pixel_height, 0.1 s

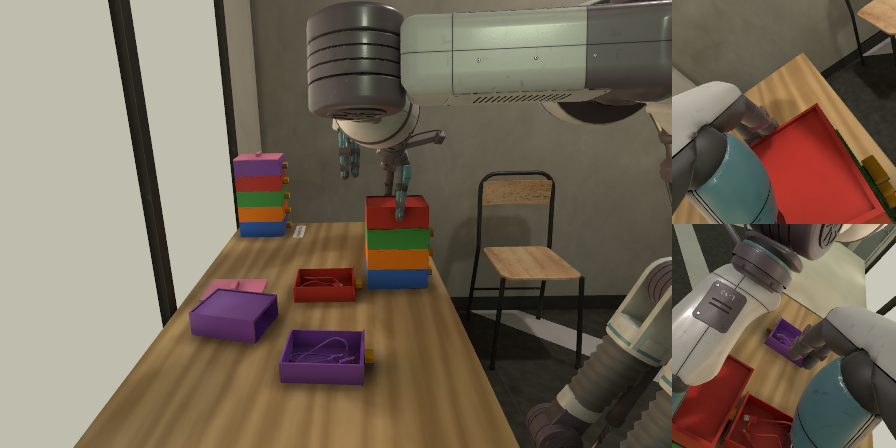R 32 203 1107, 3 100 1, -2 1 -100, 119, tips 21 -19 149, 30 135 151, 6 135 152. L 145 305 1086, -1 100 0, -3 0 -100, 119, tips 21 15 150, 30 -128 154, 6 -121 155. Base. Camera 509, -1 31 95, 100 3 0

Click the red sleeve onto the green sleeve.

R350165307t500500500 L395207200501500500486t499494501i500509503m500507500 B500500500
